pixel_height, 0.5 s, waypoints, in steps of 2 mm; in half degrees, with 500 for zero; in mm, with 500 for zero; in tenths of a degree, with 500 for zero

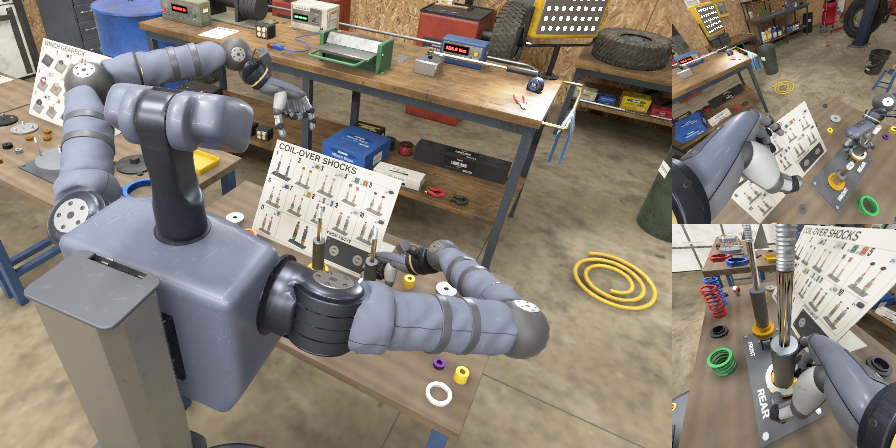R 126 828 858, -53 82 -22, -38 0 93, 34, tips 16 13 113, 15 81 114, 6 44 65, -10 42 57, -22 42 52. L -67 505 1066, 27 89 -36, -80 0 -60, 47, tips 15 -4 124, 15 -89 125, 6 -43 74, -10 -40 66, -21 -39 59. Base. Camera 1687, 3 60 80, 100 -5 0

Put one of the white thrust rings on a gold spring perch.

R366289422500500500485t500503500i500497500m500500501r500499500l500500500 L297128591500500500501t500501500i500500500m500500501r500500499l500500500 B500500500
